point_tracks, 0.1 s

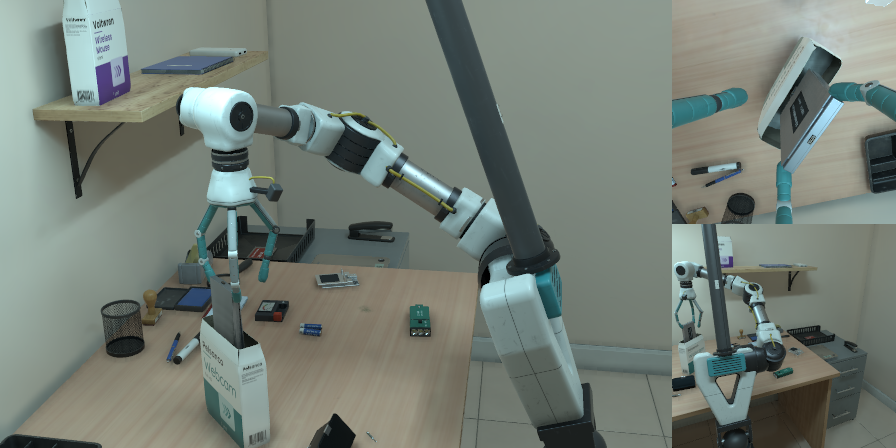R -165 99 1377, 3 94 34, -84 20 -51, 85, tips 0 -43 199, 45 26 200, -45 26 200. Base. Camera 825, -3 -94 -33
0: (233.2, 214.7, 1.337)
1: (265.3, 274.1, 1.404)
2: (209.5, 289.0, 1.350)
3: (0.000, -0.043, 0.199)
4: (0.045, 0.026, 0.200)
5: (-0.045, 0.026, 0.200)
base: (0.000, 0.000, 0.000)

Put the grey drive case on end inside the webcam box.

0: (237.7, 239.6, 1.354)
1: (262.5, 300.4, 1.415)
2: (214.9, 311.3, 1.367)
3: (0.000, -0.044, 0.199)
4: (-0.005, 0.017, 0.189)
5: (0.006, 0.016, 0.189)
